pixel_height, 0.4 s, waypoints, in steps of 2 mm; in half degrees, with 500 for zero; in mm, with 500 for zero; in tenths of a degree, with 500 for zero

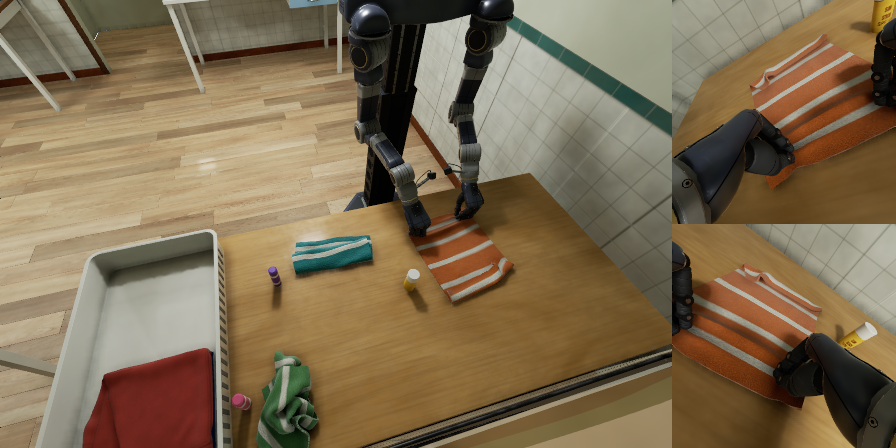R 306 915 647, 16 98 6, 38 -1 -92, 0, tips 14 44 124, 23 48 125, 4 54 125, -13 47 122, -28 49 109. L 466 914 714, -16 98 -7, -37 0 93, 0, tips 16 -37 125, 21 -51 126, 4 -50 125, -12 -47 122, -27 -49 109. Base. Camera 1733, -1 80 59, 100 1 0

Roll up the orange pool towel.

R419228411498500501529t501478501i498522502m500514500r500522501l500524500 L458213411499500497529t499516500i500480500m500482500r500476500l499479500 B500500500
